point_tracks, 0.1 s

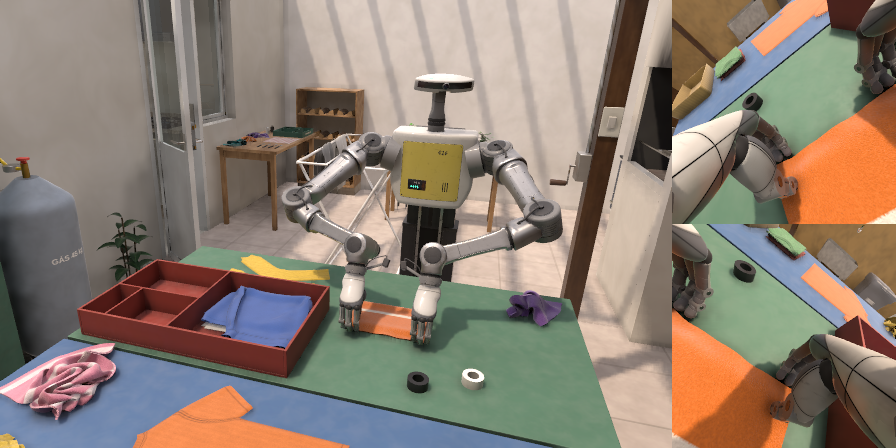R 61 298 1438, 3 87 49, -29 48 -83, 33, tips 14 26 135, 25 75 136, 7 75 135, -11 75 131. L 243 321 1387, 3 87 49, 29 -48 83, 32, tips 15 -27 134, 24 -74 136, 6 -75 135, -11 -75 131. Base. Camera 1595, 2 -94 -34
0: (354.7, 289.4, 1.378)
1: (357.3, 315.4, 1.460)
2: (352.9, 326.6, 1.416)
3: (0.014, 0.026, 0.135)
4: (0.025, 0.075, 0.136)
5: (0.007, 0.075, 0.135)
6: (-0.011, 0.075, 0.131)
10: (420.0, 300.0, 1.328)
11: (418.9, 326.4, 1.408)
12: (416.3, 338.2, 1.366)
13: (0.015, -0.027, 0.134)
14: (0.024, -0.074, 0.136)
15: (0.006, -0.075, 0.135)
16: (-0.011, -0.075, 0.131)
base: (0.000, 0.000, 0.000)

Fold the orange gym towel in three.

0: (354.7, 290.2, 1.379)
1: (357.3, 316.1, 1.460)
2: (353.0, 327.3, 1.417)
3: (0.014, 0.025, 0.134)
10: (419.8, 300.7, 1.328)
11: (418.7, 327.1, 1.409)
12: (416.1, 338.9, 1.366)
13: (0.014, -0.027, 0.134)
14: (0.025, -0.075, 0.136)
15: (0.006, -0.075, 0.136)
